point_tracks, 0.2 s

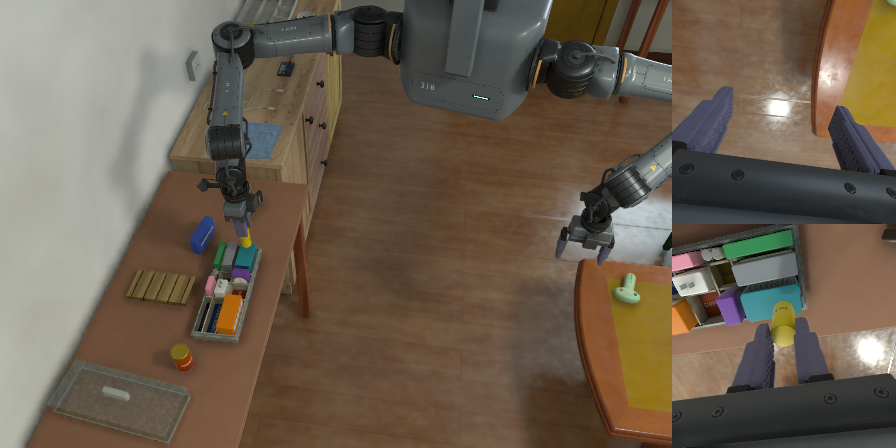R -239 10 1551, 3 66 75, 13 -74 66, 23. L 636 82 1564, 2 67 74, 97 16 -17, 94. Base. Camera 1974, -2 -67 -74
0: (235.5, 194.4, 1.462)
1: (240.6, 233.2, 1.537)
2: (244.4, 220.7, 1.565)
10: (592.2, 223.7, 1.475)
11: (601.3, 258.2, 1.554)
12: (555.9, 250.6, 1.574)
base: (0.000, 0.000, 0.000)

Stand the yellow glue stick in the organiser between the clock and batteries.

0: (218.9, 208.5, 1.433)
1: (224.8, 246.9, 1.510)
2: (228.8, 234.8, 1.536)
10: (592.2, 223.8, 1.475)
11: (601.3, 258.3, 1.554)
12: (555.8, 250.7, 1.574)
